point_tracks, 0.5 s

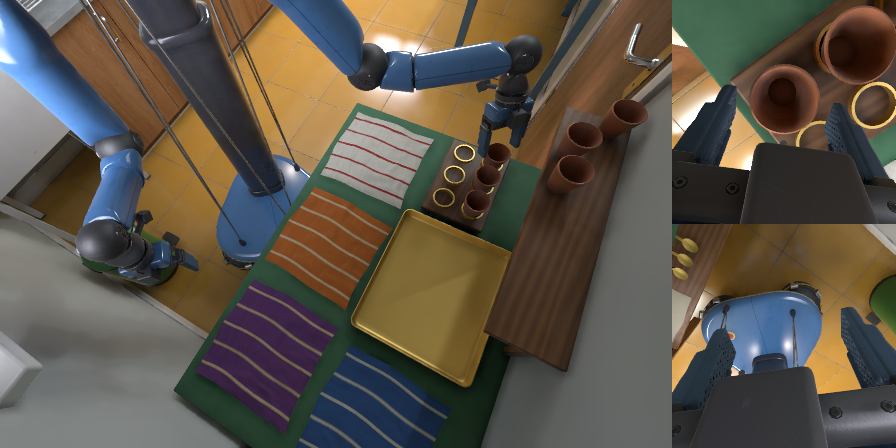R -395 114 761, 8 38 92, -96 28 -3, 94. L 421 -201 812, 17 66 73, -96 29 -3, 79. Base. Camera 796, -8 -38 -92
0: (140.0, 256.0, 0.651)
1: (195.1, 263.2, 0.763)
2: (149.2, 276.6, 0.759)
10: (508.6, 101.7, 0.724)
11: (479.8, 150.6, 0.811)
12: (515.7, 139.9, 0.814)
base: (0.000, 0.000, 0.000)

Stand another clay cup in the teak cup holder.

0: (139.8, 255.9, 0.650)
1: (194.9, 263.1, 0.763)
2: (149.1, 276.5, 0.759)
10: (515.0, 82.5, 0.658)
11: (485.1, 139.8, 0.739)
12: (523.9, 127.4, 0.744)
